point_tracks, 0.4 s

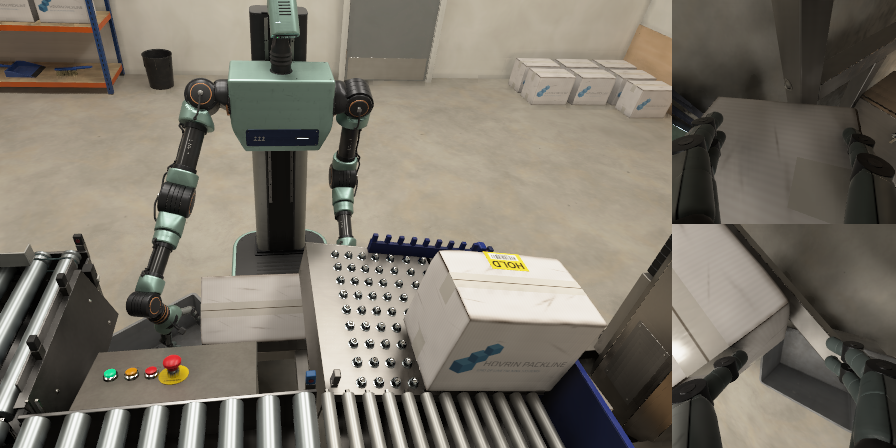R -474 337 1464, 22 50 84, -53 78 -32, 86, tips 0 -49 146, 12 54 147, -12 54 146. L -86 324 1628, -55 84 5, -2 5 -100, 126, tips 0 75 145, 12 -74 147, -12 -74 147. Camera 1613, 7 -78 -62
0: (165.3, 317.2, 1.363)
1: (195.8, 315.2, 1.481)
2: (174.6, 344.0, 1.447)
3: (0.000, -0.049, 0.146)
4: (0.012, 0.054, 0.147)
5: (-0.012, 0.054, 0.146)
10: (329.2, 286.6, 1.621)
11: (309.1, 320.2, 1.555)
12: (312.1, 309.9, 1.701)
13: (0.000, 0.075, 0.145)
14: (0.012, -0.074, 0.147)
15: (-0.012, -0.074, 0.147)

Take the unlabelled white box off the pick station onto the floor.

0: (170.2, 317.5, 1.367)
1: (202.0, 314.7, 1.485)
2: (177.9, 346.2, 1.447)
3: (0.000, -0.062, 0.145)
5: (-0.012, 0.054, 0.147)
10: (326.1, 286.9, 1.616)
11: (303.8, 319.7, 1.553)
12: (309.8, 309.8, 1.699)
13: (0.000, 0.076, 0.145)
